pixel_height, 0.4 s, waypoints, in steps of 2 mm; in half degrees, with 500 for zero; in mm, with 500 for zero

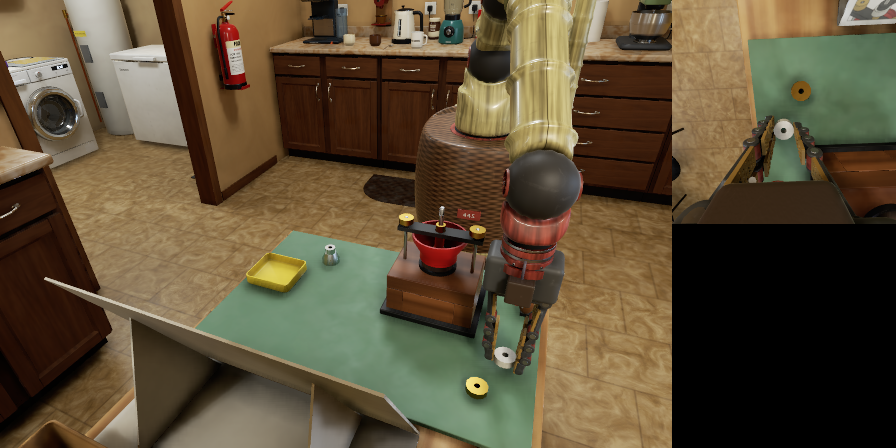R 231 508 462, 0 100 1, -91 0 42, 29. Camera 1399, -3 51 86, 100 5 0

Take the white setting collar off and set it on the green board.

R503358435500500500514
